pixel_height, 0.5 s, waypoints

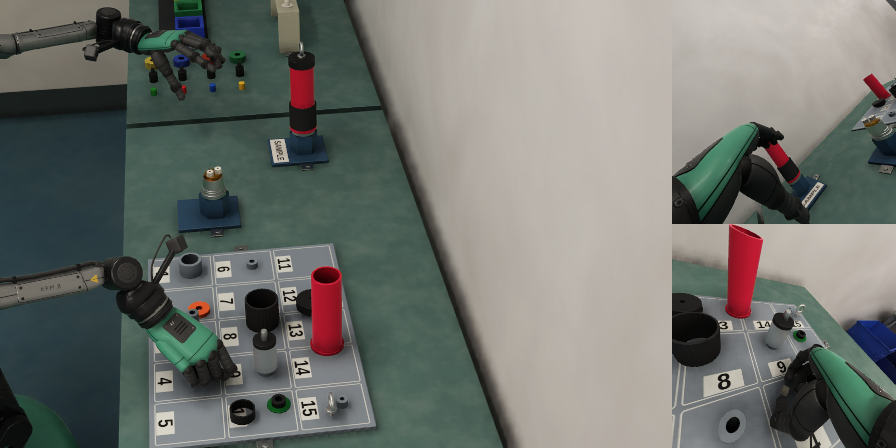R -201 1187 1290, 14 97 19, 82 0 -57, 12, tips 17 28 106, 17 66 108, 6 43 74, -10 40 66, -22 39 59. L -278 1030 1956, 64 70 -32, -63 71 31, 96, tips 15 12 123, 21 -106 124, 4 -106 125, -12 -107 122, -28 -104 102. Base. Camera 1184, 0 58 82, 100 0 0

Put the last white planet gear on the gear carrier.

R208372000500500500496t500504500i500495500m500500499r500500500l501500500 L195079154 B500500500
